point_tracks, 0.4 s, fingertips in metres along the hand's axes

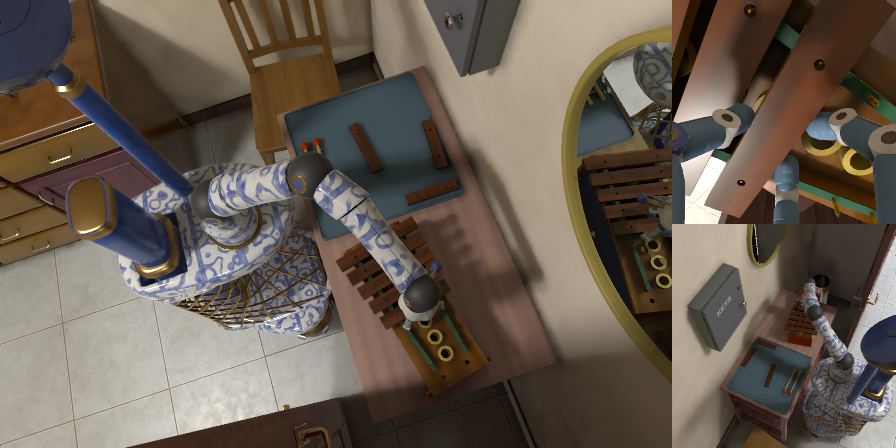R 202 208 1219, 11 28 95, 50 81 -30, 38, tips 0 -32 147, 20 15 145, -21 15 145. Base. Camera 1400, -11 -31 -94
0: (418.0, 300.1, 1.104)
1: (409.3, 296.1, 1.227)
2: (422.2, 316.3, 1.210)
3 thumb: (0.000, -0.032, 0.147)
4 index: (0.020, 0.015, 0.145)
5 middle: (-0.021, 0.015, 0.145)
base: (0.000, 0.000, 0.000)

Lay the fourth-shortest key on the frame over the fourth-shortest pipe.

0: (418.7, 299.6, 1.093)
1: (409.1, 294.6, 1.217)
2: (423.6, 317.1, 1.198)
3 thumb: (0.000, -0.035, 0.147)
4 index: (0.024, 0.016, 0.145)
5 middle: (-0.024, 0.016, 0.145)
